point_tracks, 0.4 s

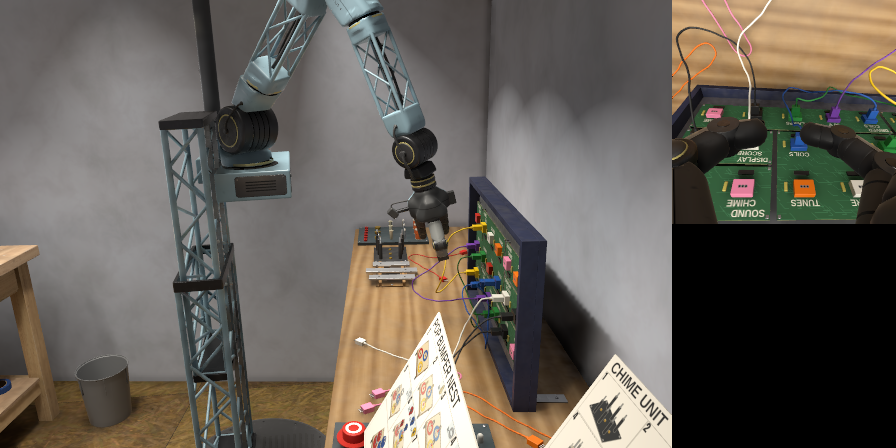R 264 74 1351, 28 91 29, 5 -32 95, 30, tips 0 -28 158, 30 125 157, 0 25 160, -30 123 158. Base. Camera 753, -5 -96 -28
0: (429.1, 208.3, 1.316)
1: (441.5, 256.1, 1.328)
2: (438.7, 248.8, 1.375)
3: (0.000, -0.028, 0.158)
4: (0.030, 0.125, 0.157)
5: (0.000, 0.025, 0.160)
6: (-0.030, 0.123, 0.158)
base: (0.000, 0.000, 0.000)

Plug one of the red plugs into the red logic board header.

0: (424.6, 187.9, 1.381)
1: (426.2, 235.1, 1.395)
2: (427.1, 228.9, 1.441)
6: (-0.030, 0.126, 0.157)
